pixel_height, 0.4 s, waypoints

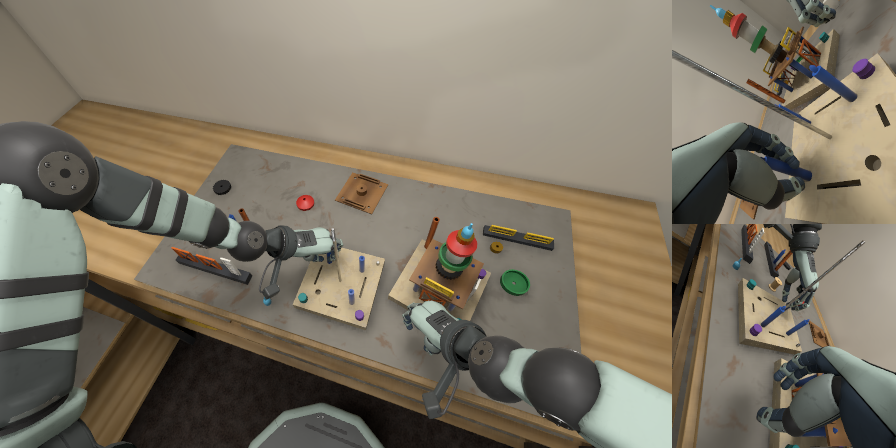R 109 583 143, 0 100 0, -44 0 90, 32, tips 13 17 105, 20 62 105, 5 62 105, -8 34 55. L -63 609 319, 16 97 18, -94 21 -26, 12, tips 11 -25 104, 20 -44 102, 5 -56 106, -8 -36 48. Base. Camera 675, -6 83 55, 100 7 0

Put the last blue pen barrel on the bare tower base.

R420334093500500500501t500500500i500499500m500500500r500500500 L326256066500500500518t501507501i500483503m501496500r500501506
